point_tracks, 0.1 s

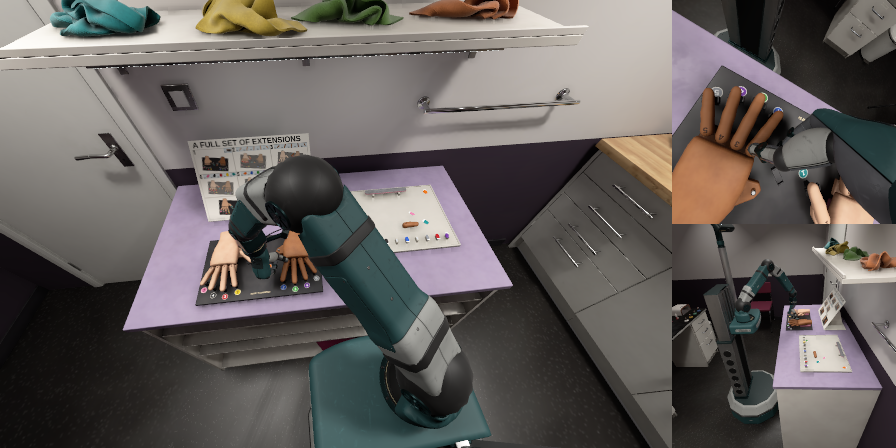R -202 126 830, 10 3 99, -12 99 -2, 0, tips 54 34 120, 21 45 121, 6 40 64. Base. Head -9 52. Camera 782, 0 -62 -78
0: (258.1, 267.0, 0.711)
1: (273.1, 258.8, 0.830)
2: (272.3, 264.9, 0.830)
3: (0.054, 0.034, 0.120)
4: (0.021, 0.045, 0.121)
5: (0.006, 0.040, 0.064)
base: (0.000, 0.000, 0.000)
head: (-0.151, 0.902)

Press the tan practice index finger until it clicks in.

0: (260.0, 268.3, 0.723)
1: (274.5, 260.0, 0.842)
2: (273.7, 266.1, 0.842)
3: (0.052, 0.039, 0.120)
5: (0.006, 0.040, 0.063)
head: (-0.148, 0.901)
